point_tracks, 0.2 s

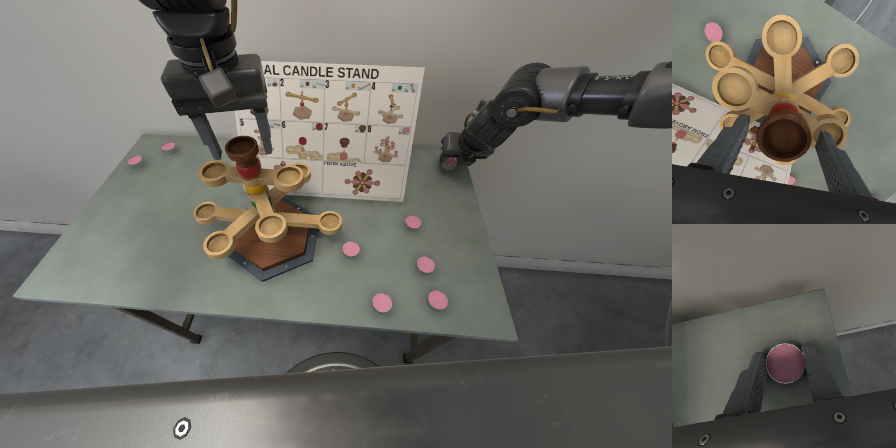R 326 -184 737, 4 8 100, 100 7 -5, 36. L -147 -120 407, 0 57 82, -99 14 -10, 68. Base. Head -4 55. Camera 1268, 0 -57 -82
0: (470.5, 141.2, 0.617)
1: (440.0, 157.5, 0.738)
2: (460.3, 158.6, 0.735)
10: (210.6, 63.5, 0.308)
11: (211.7, 149.2, 0.403)
12: (269.1, 143.0, 0.411)
base: (0.000, 0.000, 0.000)
head: (-0.061, 0.967)

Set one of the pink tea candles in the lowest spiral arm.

0: (473.7, 136.3, 0.596)
1: (447.8, 154.3, 0.716)
2: (455.3, 154.6, 0.716)
10: (201.2, 41.6, 0.290)
11: (204.4, 137.6, 0.383)
12: (264.7, 129.9, 0.394)
head: (-0.058, 0.966)
